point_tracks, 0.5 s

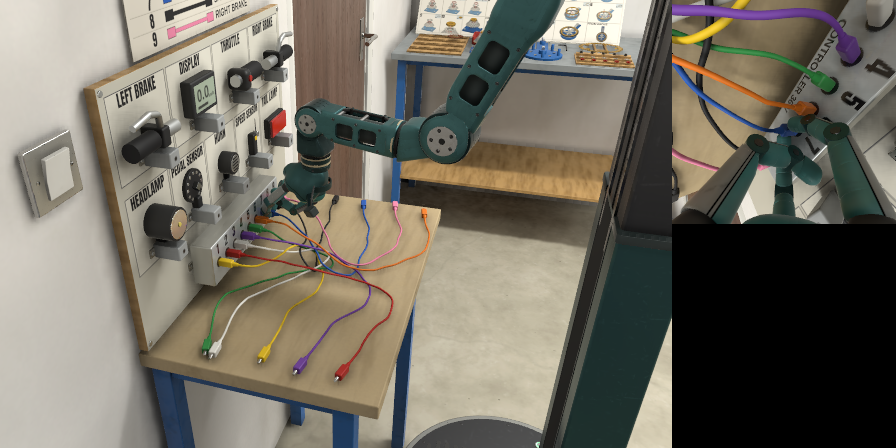R -133 -24 1282, -63 56 54, -72 -68 -14, 21, tips 0 29 104, 12 7 151, -12 7 152. Base. Camera 1511, 0 -87 -50
0: (306.7, 177.9, 1.217)
1: (279.8, 218.1, 1.285)
2: (265.6, 204.9, 1.279)
3: (0.000, 0.029, 0.104)
4: (0.012, 0.007, 0.151)
5: (-0.012, 0.007, 0.152)
base: (0.000, 0.000, 0.000)

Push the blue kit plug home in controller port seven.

0: (298.7, 177.1, 1.222)
1: (269.6, 214.7, 1.288)
2: (260.8, 206.5, 1.285)
3: (0.000, 0.029, 0.105)
4: (0.001, 0.001, 0.144)
5: (-0.001, 0.001, 0.145)
